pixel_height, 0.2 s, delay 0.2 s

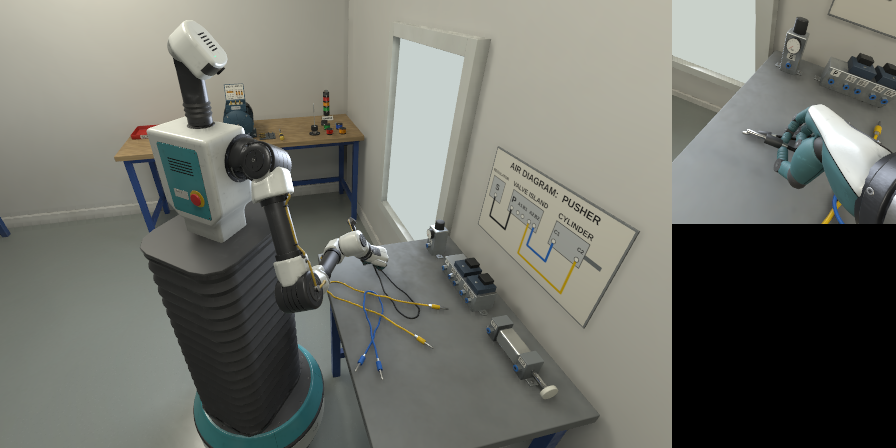R 130 853 1017, -11 92 37, 98 2 22, 0, tips 18 34 107, 19 54 108, 7 45 63, -10 42 56, -22 42 51. Base. Camera 892, 0 55 83, 100 1 0

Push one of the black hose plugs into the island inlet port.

R378263044496534504501t500506497i501494497m500500500r500499501l500500500 B500500500
